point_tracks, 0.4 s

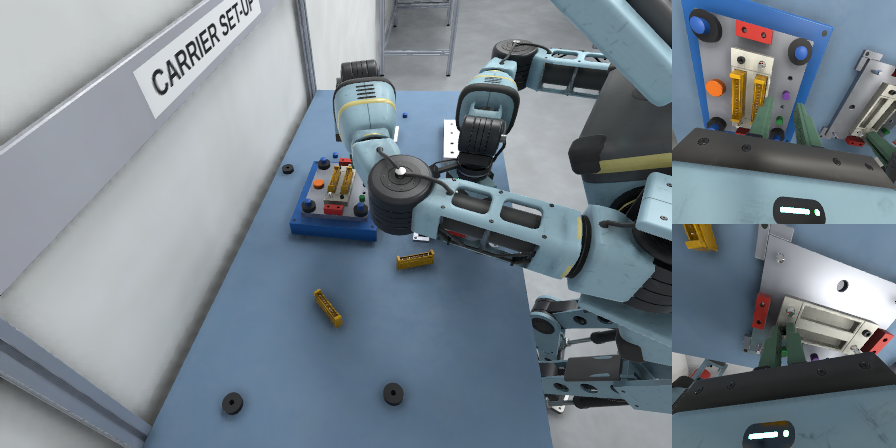R 290 -22 863, 8 70 71, -31 -66 68, 9. L 65 -146 908, 9 70 71, 98 8 -20, 30. Base. Camera 670, -9 -70 -71
0: (470.9, 171.5, 0.778)
1: (465.2, 217.3, 0.853)
2: (458.4, 209.2, 0.873)
10: (360.1, 117.6, 0.823)
11: (372.4, 162.8, 0.903)
12: (351.9, 161.7, 0.913)
base: (0.000, 0.000, 0.000)

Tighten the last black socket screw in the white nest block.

0: (471.1, 171.4, 0.778)
1: (460.3, 215.8, 0.858)
2: (464.0, 210.6, 0.868)
10: (360.1, 117.6, 0.823)
11: (372.4, 162.8, 0.903)
12: (351.9, 161.8, 0.913)
